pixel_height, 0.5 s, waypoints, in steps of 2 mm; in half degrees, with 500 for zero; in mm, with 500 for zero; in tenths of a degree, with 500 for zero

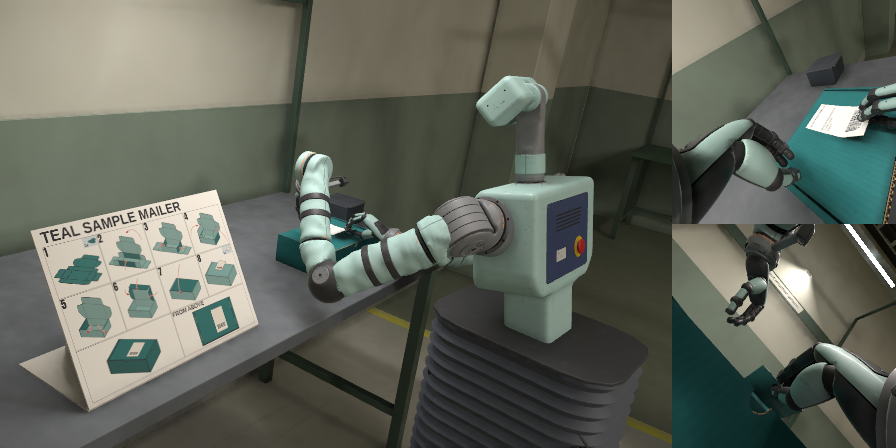R 114 562 1633, -72 46 52, -41 -89 22, 0, tips 12 35 103, 17 44 104, 3 43 105. L 1 527 1562, 22 97 14, 48 1 -88, 12, tips 12 -27 105, 17 -51 105, 3 -51 106. Base. Camera 1441, 4 32 95, 99 -14 0

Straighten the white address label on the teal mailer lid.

R348228440t500511495i500492497m500495497 L328218446496489519499t500500500i500500500 B499499500
